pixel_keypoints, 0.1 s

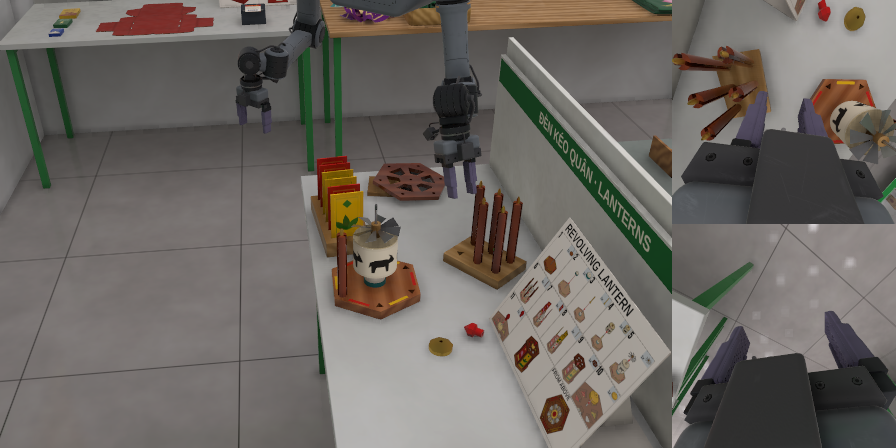R -256 -314 2268, 2 84 54, -78 -33 54, 94. L 290 -77 1658, 15 96 24, -91 23 -34, 40. Base. Camera 1080, -2 -84 -54

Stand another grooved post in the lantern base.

R416297500 L629372506627453505646442509
